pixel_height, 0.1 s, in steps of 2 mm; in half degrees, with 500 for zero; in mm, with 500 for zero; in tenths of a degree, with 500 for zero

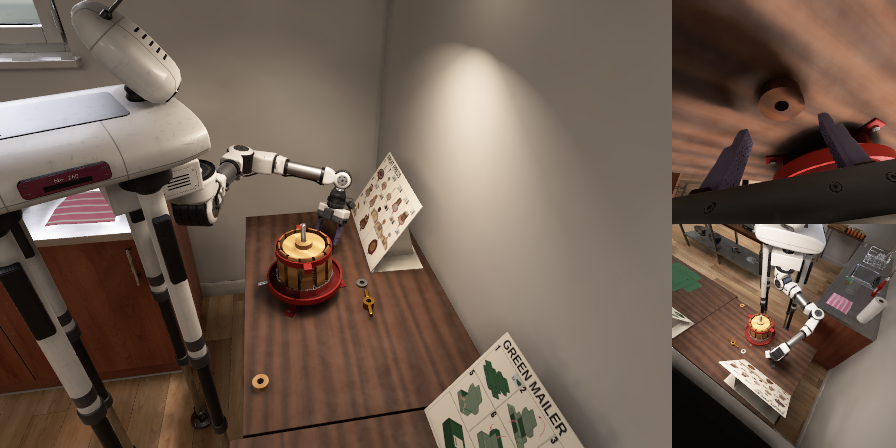R -19 886 1196, -24 91 -35, 82 0 -58, 73. Base. Camera 1730, 1 57 82, 100 -2 0

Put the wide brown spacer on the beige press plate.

R326239417500500500500 B500500500
